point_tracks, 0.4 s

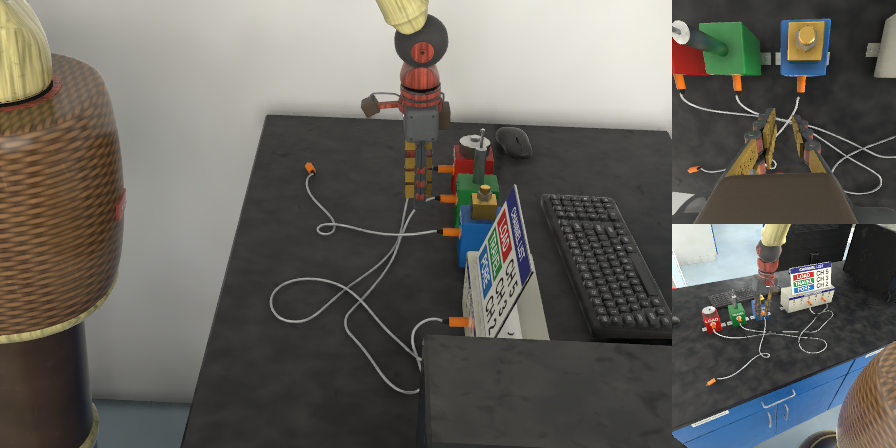R 138 -53 1865, 3 82 57, 1 57 -82, 25. Base. Camera 964, 2 -87 -48
0: (419.0, 128.9, 1.796)
1: (417.1, 183.9, 1.884)
2: (419.0, 198.9, 1.847)
base: (0.000, 0.000, 0.000)

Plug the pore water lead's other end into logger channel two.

0: (397.5, 131.8, 1.802)
1: (396.5, 169.2, 1.911)
2: (402.3, 189.3, 1.883)
